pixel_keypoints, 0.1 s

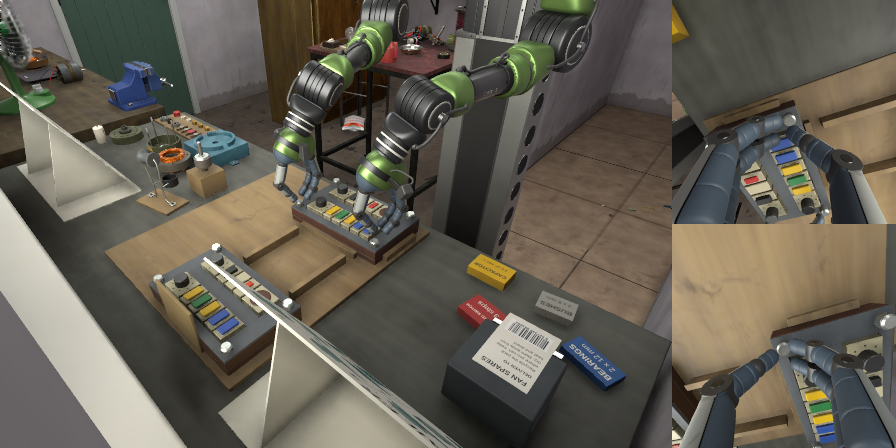R -82 -67 914, 3 80 59, 82 -36 45, 11, tips 0 -14 145, 12 13 147, -12 14 146. L 81 2 785, 2 81 59, -93 23 -28, 5, tips 0 11 145, 12 -11 146, -12 -10 147. Base. Camera 558, -3 -81 -59

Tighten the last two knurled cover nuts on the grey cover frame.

R459370498460449497468443497t500501500i500499500m500499500 L546412497537499495550493499t500500500i500500500m500500500 B500500500
